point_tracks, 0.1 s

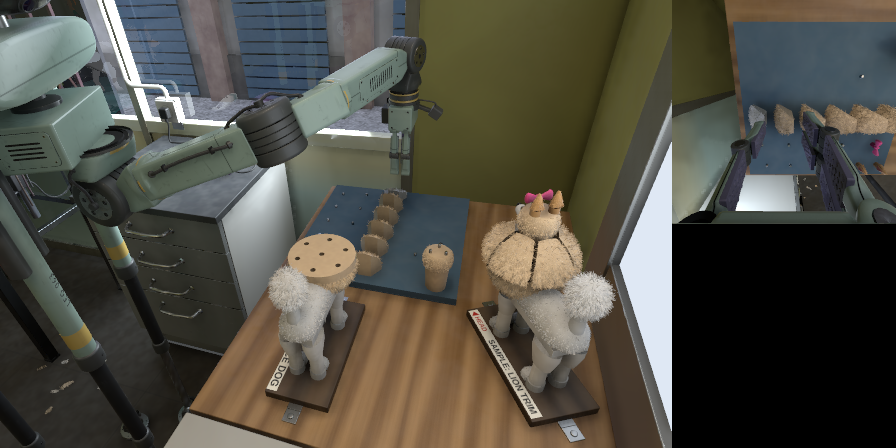R 159 -148 1012, 7 82 57, -31 56 -77, 46. Base. Camera 631, -7 -82 -57
0: (402.5, 112.5, 0.944)
1: (404.1, 155.0, 1.038)
2: (398.7, 167.4, 0.987)
base: (0.000, 0.000, 0.000)

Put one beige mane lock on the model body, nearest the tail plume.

0: (402.8, 112.9, 0.944)
1: (404.3, 155.3, 1.038)
2: (399.0, 167.8, 0.987)
base: (-0.030, 0.003, -0.004)
